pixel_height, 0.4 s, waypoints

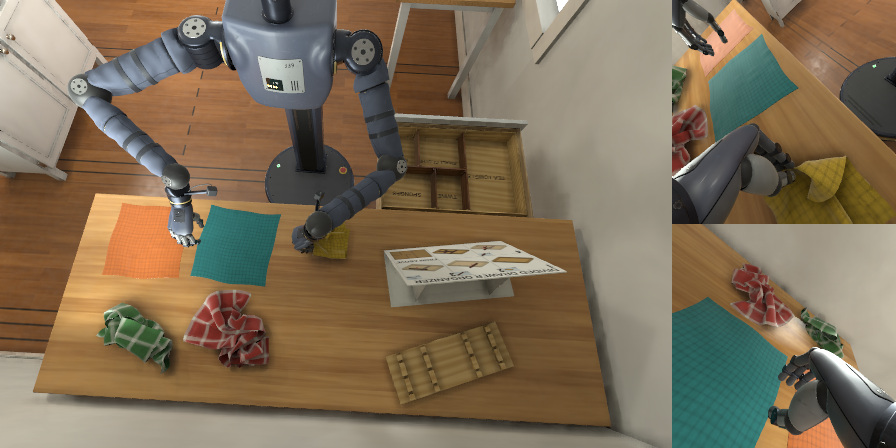R -443 985 282, 0 100 -3, -14 -3 -99, 39, tips 15 20 125, 21 73 125, 4 74 125, -13 74 122, -28 76 109. L -67 1023 272, 34 94 -2, 94 -34 -5, 0, tips 15 -37 125, 22 -50 126, 3 -51 127, -12 -47 122, -28 -49 109. Base. Camera 1202, 1 95 30, 100 -1 0

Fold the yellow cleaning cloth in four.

R198232218500500500499t500500500i500500500m500500499r500500500l500500500 L304238173500500500500t502481493i498510496m501506497r500499500l500500500 B500500500
